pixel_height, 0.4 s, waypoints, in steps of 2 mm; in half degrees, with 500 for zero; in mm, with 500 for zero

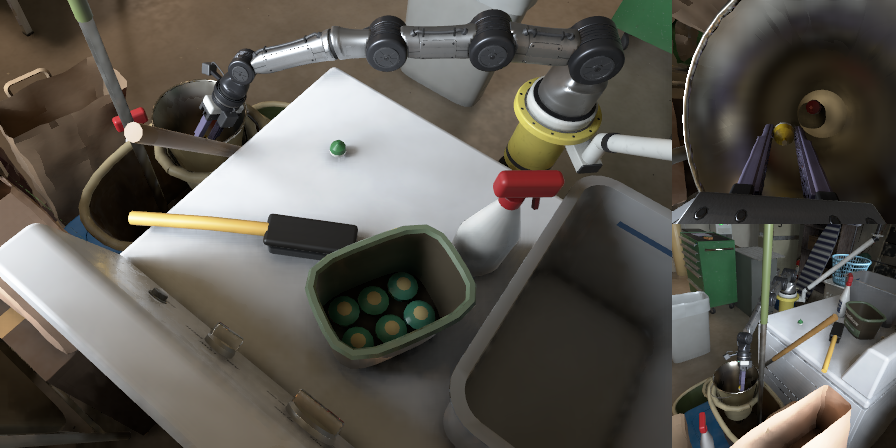R -259 951 771, -48 87 -11, 72 47 51, 28. Camera 1637, 5 86 51, 100 -5 0

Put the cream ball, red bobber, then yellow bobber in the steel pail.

R202141343500500500514
